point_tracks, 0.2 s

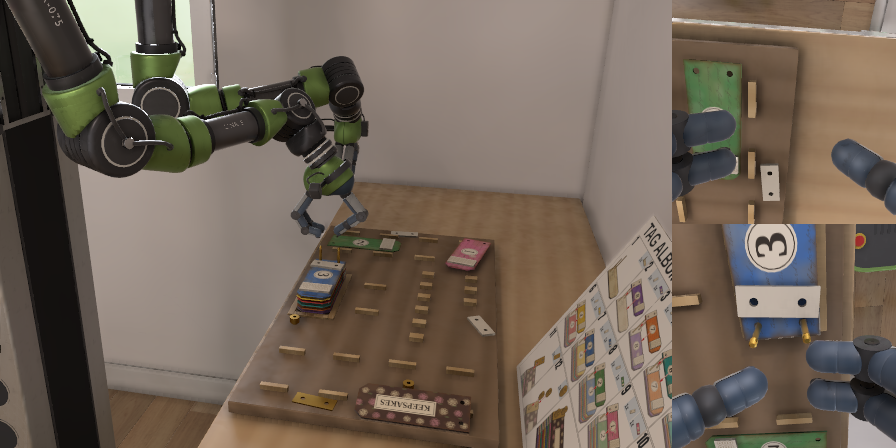R -12 24 1236, 1 93 37, -98 -7 20, 19, tips 0 -17 125, 12 20 128, -12 19 128. L 24 -94 1452, -1 93 37, 23 -35 91, 51, tips 0 35 131, 12 -33 133, -12 -33 132. Base. Camera 583, 1 -93 -37
0: (327.7, 173.7, 1.192)
1: (338.9, 236.9, 1.232)
2: (318.0, 235.3, 1.240)
3: (0.000, -0.017, 0.125)
4: (0.012, 0.020, 0.128)
5: (-0.012, 0.019, 0.128)
10: (347.4, 125.0, 1.408)
11: (349.7, 174.9, 1.484)
12: (342.7, 184.6, 1.420)
13: (0.000, 0.035, 0.131)
14: (0.012, -0.033, 0.133)
15: (-0.012, -0.033, 0.132)
base: (0.000, 0.000, 0.000)

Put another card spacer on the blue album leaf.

0: (327.7, 173.9, 1.193)
1: (343.8, 237.2, 1.233)
2: (314.0, 235.1, 1.243)
3: (0.000, -0.028, 0.130)
4: (0.012, 0.026, 0.131)
5: (-0.012, 0.026, 0.131)
13: (0.000, 0.035, 0.132)
14: (0.012, -0.034, 0.133)
15: (-0.012, -0.033, 0.133)
